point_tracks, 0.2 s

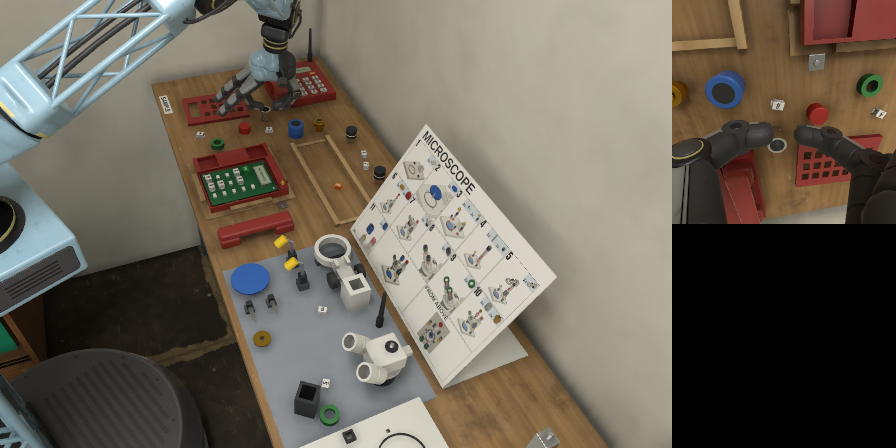R -179 -305 1463, -18 69 70, -95 8 -32, 20, tips 0 -23 158, 30 124 157, 0 20 160, -30 125 157. Base. Camera 933, 5 -69 -72
0: (271.6, 67.1, 1.379)
1: (274.4, 107.4, 1.470)
2: (259.5, 107.5, 1.457)
3: (0.000, -0.023, 0.158)
4: (0.030, 0.124, 0.157)
5: (0.000, 0.020, 0.160)
6: (-0.030, 0.125, 0.157)
base: (0.000, 0.000, 0.000)

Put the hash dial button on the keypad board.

0: (271.4, 72.1, 1.395)
1: (274.3, 112.0, 1.484)
2: (260.0, 113.4, 1.468)
5: (0.000, 0.021, 0.160)
6: (-0.030, 0.124, 0.157)
